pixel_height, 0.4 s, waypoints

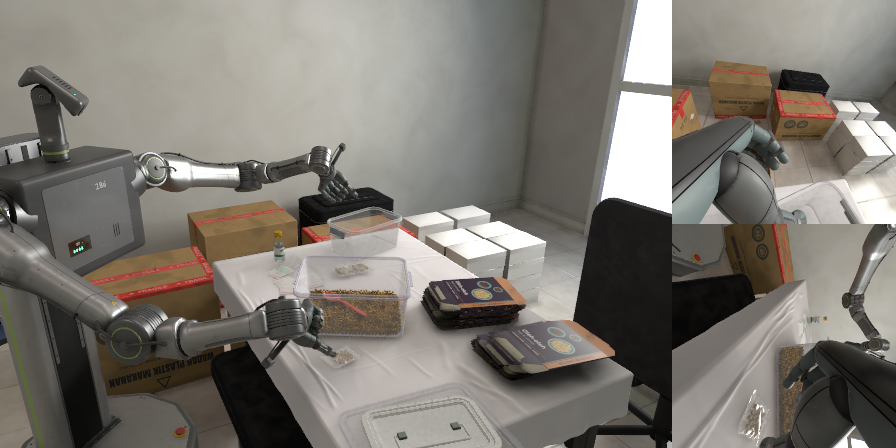R -40 714 1062, 62 71 34, -49 0 87, 46, tips 18 12 148, 18 99 149, 7 52 88, -12 48 79, -25 46 71. L 45 583 1860, 67 72 19, 47 -21 -86, 64, tips 18 -15 148, 25 -97 149, 5 -97 149, -15 -98 145, -33 -100 130. Camera 785, 0 36 93, 100 1 0

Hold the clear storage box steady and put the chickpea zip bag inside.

R321345061500500500499t500501500i500501500m500500501r500500499l500500500 L348195193500501500499t500500500i500500500m500501499r500501500l500500500
